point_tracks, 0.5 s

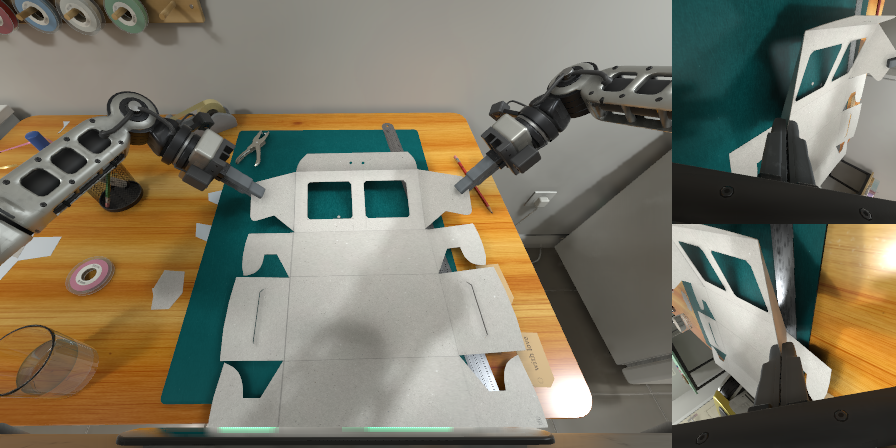R 234 -69 525, -64 65 42, 67 21 71, 0. L -147 -59 527, 74 46 48, 63 -24 -74, 0. Base. Head 0 54. Camera 1215, 0 -58 -81
0: (522.9, 134.8, 0.475)
1: (461.1, 183.8, 0.518)
2: (465.0, 187.2, 0.532)
10: (191.0, 152.8, 0.469)
11: (257.7, 188.9, 0.520)
12: (253.0, 192.4, 0.534)
base: (0.000, 0.000, 0.000)
head: (-0.002, 0.951)

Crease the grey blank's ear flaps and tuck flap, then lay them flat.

0: (522.7, 134.9, 0.475)
1: (461.1, 184.1, 0.518)
2: (465.0, 187.4, 0.532)
10: (192.8, 149.2, 0.459)
11: (259.2, 187.6, 0.515)
12: (253.9, 191.1, 0.529)
